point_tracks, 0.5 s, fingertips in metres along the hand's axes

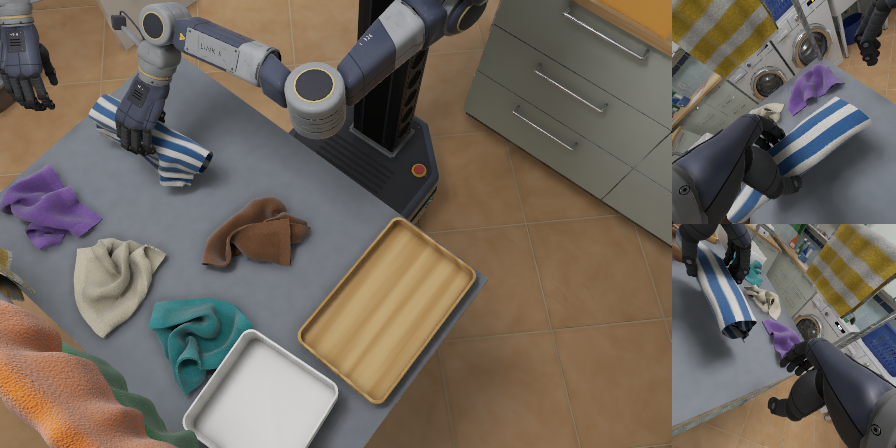R -578 -268 1171, 1 50 87, 6 86 -50, 50, tips 15 15 125, 21 79 125, 4 79 126, -12 80 122, -27 82 109. L -367 -178 1125, -2 40 92, 59 -73 33, 51, tips 16 -11 124, 21 -78 125, 4 -77 126, -13 -75 122, -28 -73 110. Base. Camera 1099, 0 -37 -93
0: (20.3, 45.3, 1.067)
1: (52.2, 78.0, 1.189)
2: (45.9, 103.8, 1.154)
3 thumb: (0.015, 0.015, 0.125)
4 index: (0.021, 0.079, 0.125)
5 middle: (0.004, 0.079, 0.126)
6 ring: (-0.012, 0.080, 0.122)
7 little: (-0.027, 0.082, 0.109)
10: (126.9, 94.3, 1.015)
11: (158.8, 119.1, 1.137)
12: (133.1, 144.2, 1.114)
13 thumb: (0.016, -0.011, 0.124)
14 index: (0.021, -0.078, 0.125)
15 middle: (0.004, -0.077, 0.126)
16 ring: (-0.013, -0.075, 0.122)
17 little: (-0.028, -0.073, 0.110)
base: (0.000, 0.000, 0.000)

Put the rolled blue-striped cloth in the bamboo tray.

0: (20.5, 45.3, 1.067)
1: (52.2, 78.0, 1.188)
2: (46.0, 103.7, 1.154)
4 index: (0.021, 0.080, 0.126)
7 little: (-0.027, 0.081, 0.109)
10: (146.7, 96.7, 0.977)
11: (172.9, 123.2, 1.097)
12: (156.5, 146.6, 1.077)
13 thumb: (0.017, -0.031, 0.122)
14 index: (0.021, -0.067, 0.124)
15 middle: (0.004, -0.071, 0.124)
16 ring: (-0.013, -0.071, 0.122)
17 little: (-0.028, -0.074, 0.110)
